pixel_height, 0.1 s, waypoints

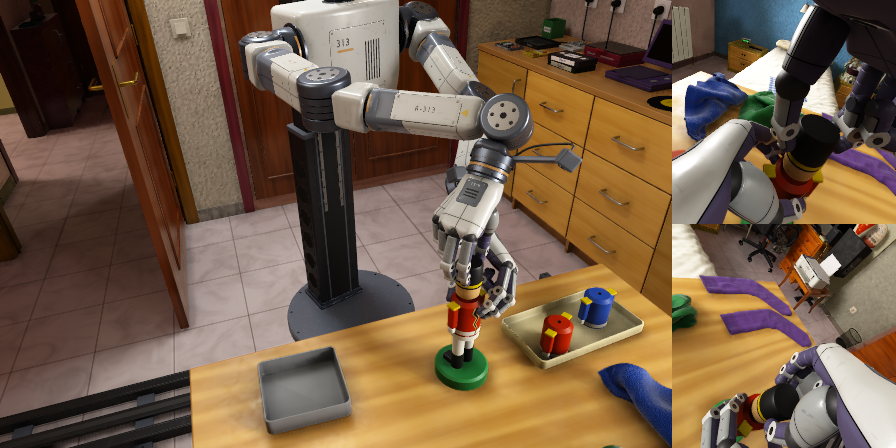R 170 471 608, 0 100 0, -68 0 -73, 38, tips 14 20 124, 24 73 125, 6 72 125, -10 40 66, -22 39 60. L 176 544 612, -55 61 -57, -72 0 69, 41, tips 16 -17 124, 25 -73 126, 6 -73 125, -10 -43 56, -22 -42 51. Base. Camera 697, -4 53 85, 100 7 0

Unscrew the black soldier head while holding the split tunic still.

R468267226500509501481t502517496i499493498m500493498r500500497l501500497 L469303150501498500486t500471492i497515497m500513496r500500500l500500500
